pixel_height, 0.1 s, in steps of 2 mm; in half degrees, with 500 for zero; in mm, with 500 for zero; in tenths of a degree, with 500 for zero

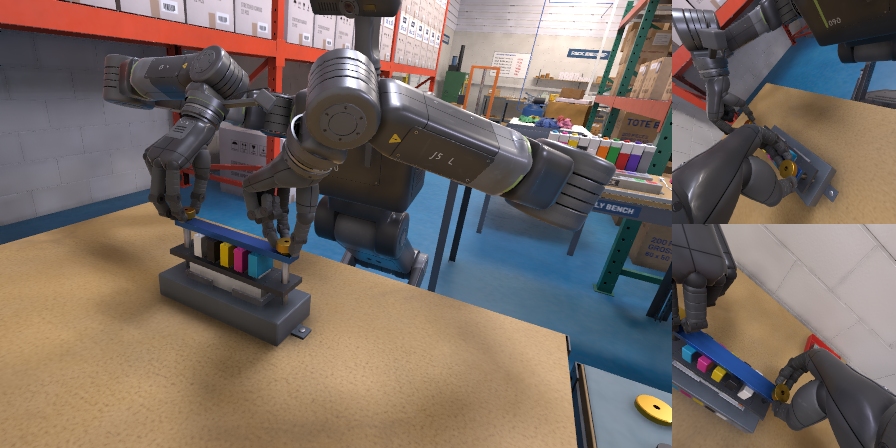R -214 221 552, 1 100 0, -42 0 -91, 19, tips 14 30 124, 24 64 125, 6 64 125, -10 43 56, -22 42 51. L -47 220 464, -1 100 0, 64 0 -77, 19, tips 16 -30 124, 24 -64 125, 6 -63 125, -10 -43 56, -22 -42 51. Base. Camera 1161, 3 38 93, 100 -9 0

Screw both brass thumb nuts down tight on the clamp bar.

R185208470501554501485t505525491i498489497m499489496r500499500l500500500 L286240470500554499485t498477492i498510497m500512495r500501500l501500501 B500500500
